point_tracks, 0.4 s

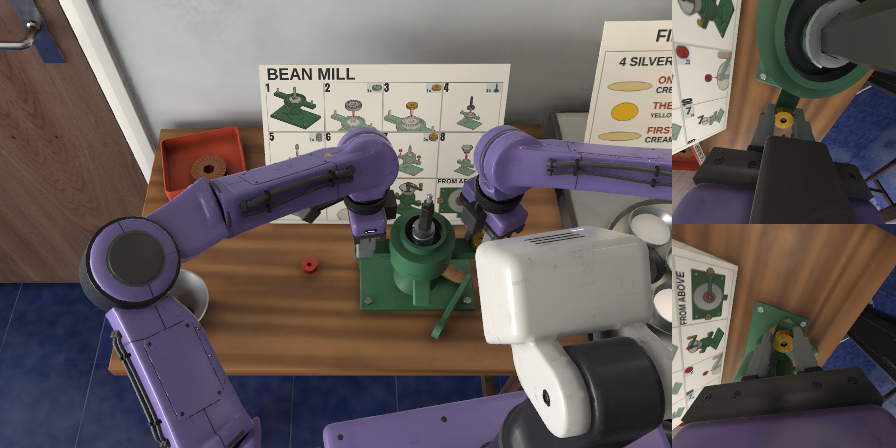R 234 27 982, 2 54 84, 50 72 -48, 27. L 45 28 988, 2 54 84, 14 83 -53, 27. Base. Camera 979, -3 -54 -84
0: (495.0, 196.6, 0.881)
1: (471.3, 228.9, 0.993)
2: (489.0, 250.3, 0.971)
10: (364.1, 197.9, 0.887)
11: (365.1, 252.6, 0.975)
12: (360.2, 228.2, 1.000)
base: (0.000, 0.000, 0.000)

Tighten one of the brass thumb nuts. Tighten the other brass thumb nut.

0: (494.2, 196.9, 0.882)
1: (482.8, 235.9, 0.987)
2: (477.2, 244.7, 0.978)
10: (363.3, 197.8, 0.887)
11: (357.0, 243.4, 0.985)
12: (367.1, 237.3, 0.991)
